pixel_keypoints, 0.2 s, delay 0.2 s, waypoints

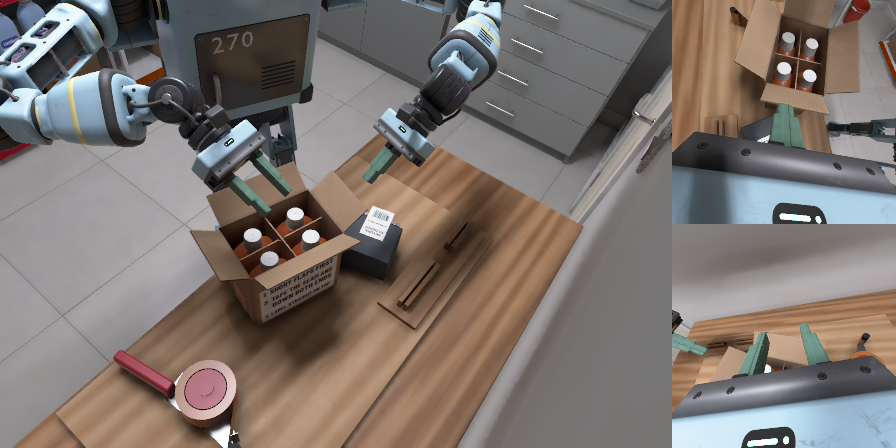R -100 -41 754, 70 71 10, -55 62 -56, 44. L 67 -93 919, -64 73 26, -56 -67 48, 0. Base. Camera 938, 8 -62 -78

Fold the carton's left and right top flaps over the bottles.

R381387502439461521410496534 L575355500530422500536432500 B500500500
